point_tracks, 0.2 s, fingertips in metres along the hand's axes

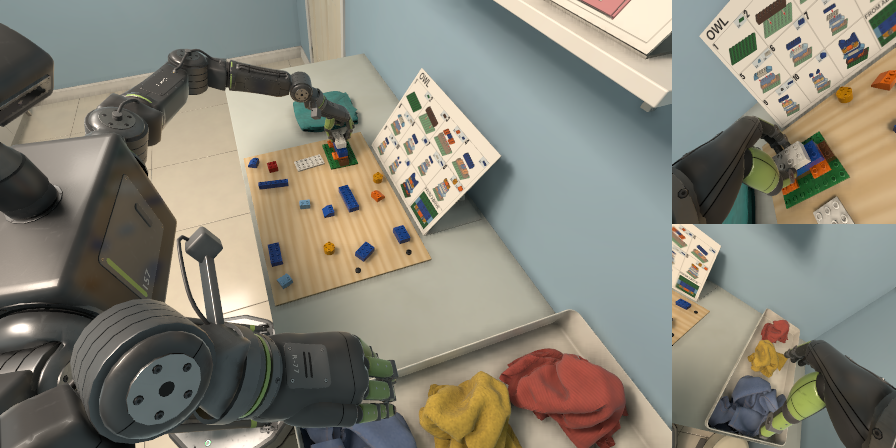R -9 173 377, 3 60 80, 99 -15 7, 96, tips 15 -12 123, 21 106 124, 4 106 125, -13 107 122, -28 104 102. L 10 -288 1130, 4 60 80, -96 24 -14, 26, tips 15 -28 124, 23 -68 125, 6 -68 125, -10 -43 56, -22 -42 51. Base. Camera 820, -3 -60 -80
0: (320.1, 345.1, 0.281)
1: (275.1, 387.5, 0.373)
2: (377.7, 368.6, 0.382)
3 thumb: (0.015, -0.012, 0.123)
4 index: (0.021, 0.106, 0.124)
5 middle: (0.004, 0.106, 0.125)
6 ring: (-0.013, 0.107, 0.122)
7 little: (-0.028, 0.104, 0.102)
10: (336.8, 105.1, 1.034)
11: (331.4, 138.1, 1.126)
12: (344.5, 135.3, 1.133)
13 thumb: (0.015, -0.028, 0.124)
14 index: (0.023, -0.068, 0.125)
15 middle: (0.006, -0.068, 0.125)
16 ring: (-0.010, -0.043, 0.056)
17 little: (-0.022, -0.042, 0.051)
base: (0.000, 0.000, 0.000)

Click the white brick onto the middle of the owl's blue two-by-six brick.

0: (320.2, 345.2, 0.281)
1: (275.1, 387.6, 0.373)
2: (377.8, 368.7, 0.382)
10: (336.8, 105.2, 1.035)
11: (333.6, 137.8, 1.128)
12: (342.4, 135.9, 1.132)
13 thumb: (0.019, -0.058, 0.112)
14 index: (0.022, -0.052, 0.120)
15 middle: (0.005, -0.054, 0.119)
16 ring: (-0.010, -0.042, 0.056)
